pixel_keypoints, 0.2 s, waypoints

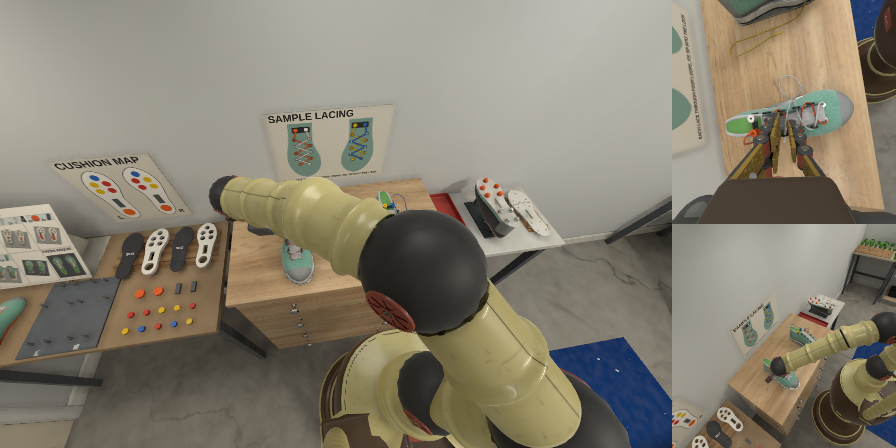R -148 21 768, 24 28 93, 3 95 -30, 12. Camera 1731, 1 -58 -82

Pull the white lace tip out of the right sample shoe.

R417492501445499490446514489
